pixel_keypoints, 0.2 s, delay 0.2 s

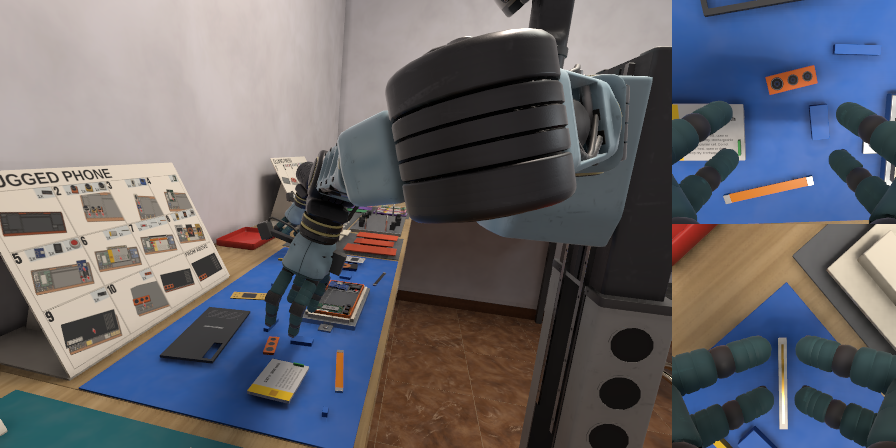R -130 54 1119, -28 83 49, 80 -8 59, 13, tips 19 -15 109, 19 14 109, -19 14 109, -19 -14 109. L -67 139 570, -31 91 27, 27 -19 94, 64, tips 19 40 124, 19 -40 124, -19 -40 124, -19 40 124. Base. Camera 326, 6 -98 -21

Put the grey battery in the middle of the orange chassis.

R466475500t500500500i500499500m500500500r500501500 L453564364442660376416703366t500499500i500500500m500500500r500500500 B500500500
